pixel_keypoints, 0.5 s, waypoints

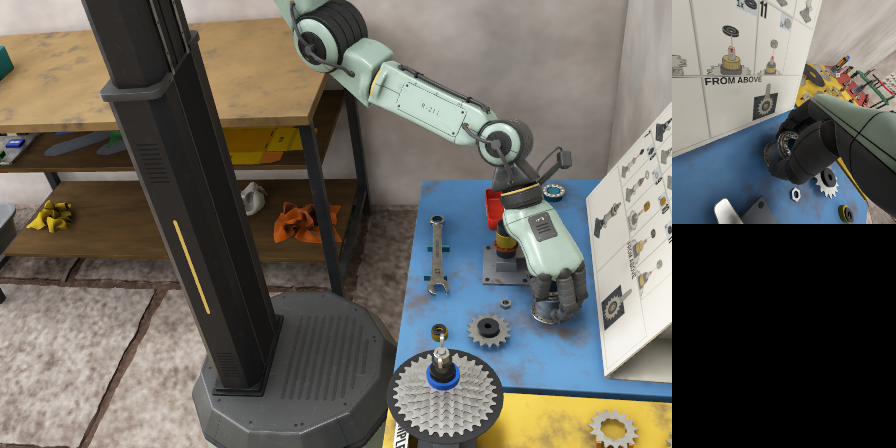R 347 117 1104, 15 78 61, 29 56 -78, 35, tips 20 27 148, 31 79 149, 8 84 149, -14 51 67. Base. Camera 1679, -14 -77 -62

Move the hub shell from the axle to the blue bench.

R718523501701585511729633492t499487500i500520500m500514500r500499507 B500500500
